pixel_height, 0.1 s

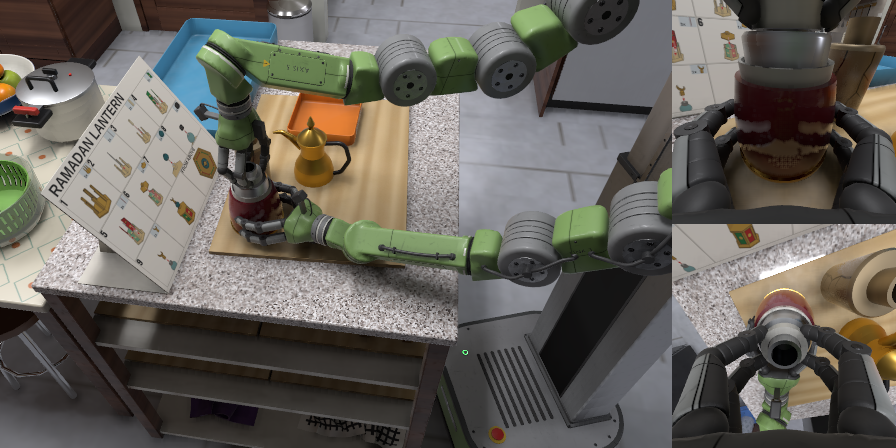R -189 725 779, 0 100 0, 38 0 92, 34, tips 18 -25 146, 18 26 146, -18 27 146, -18 -26 146. L -177 826 773, -86 14 50, 50 0 87, 100, tips 19 58 148, 18 -58 147, -18 -59 147, -18 59 147. Base. Camera 879, -1 75 66, 100 2 0

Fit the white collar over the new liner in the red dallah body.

R247172151500500500486t500511497i500484495m500483495r500517495 L259208053500500500485t500470499i501553492m500555492r500439490 B500500500
